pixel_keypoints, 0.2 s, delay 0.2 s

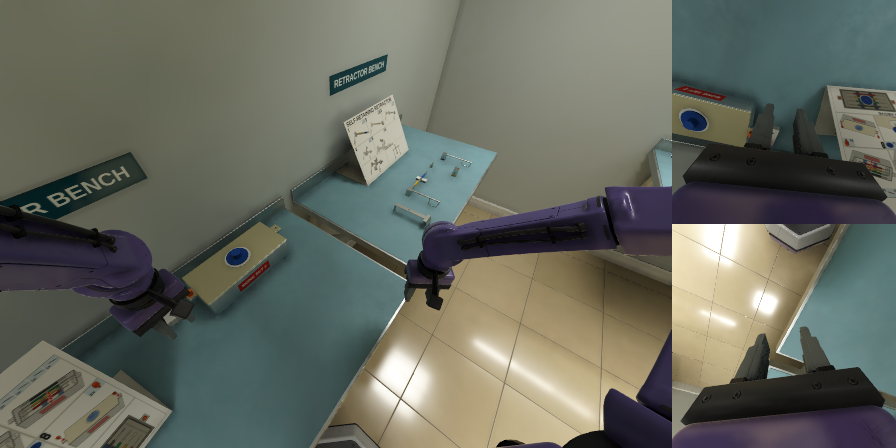R 212 183 640, 0 70 72, -100 -3 2, 44. L -316 199 499, 0 69 72, -53 61 -59, 29. Base. Camera 1539, 0 -70 -72

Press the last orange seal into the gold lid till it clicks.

R592565499592605499567604499 L309604498330663498352632498 B513501594
